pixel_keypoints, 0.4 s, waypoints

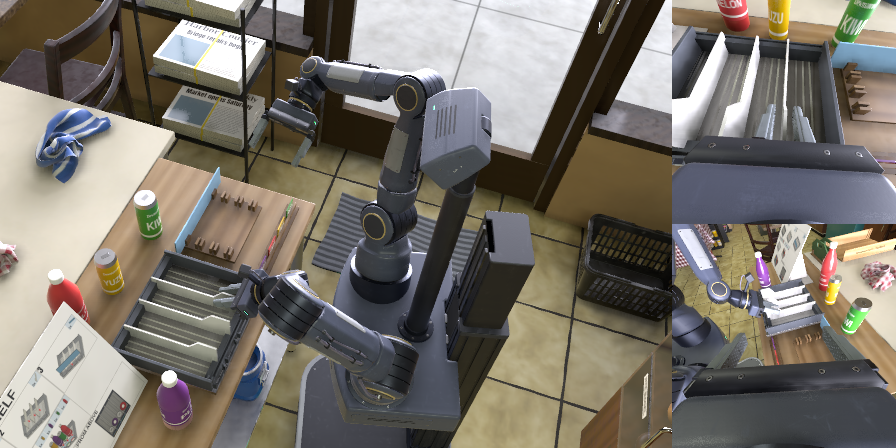R -149 -174 1747, -46 87 -15, -87 -41 27, 110. L -273 175 1733, -81 14 57, 30 -74 60, 24. Base. Camera 2383, 8 -61 -79

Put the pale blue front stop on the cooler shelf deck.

R461328500461407500416376500 L424600497
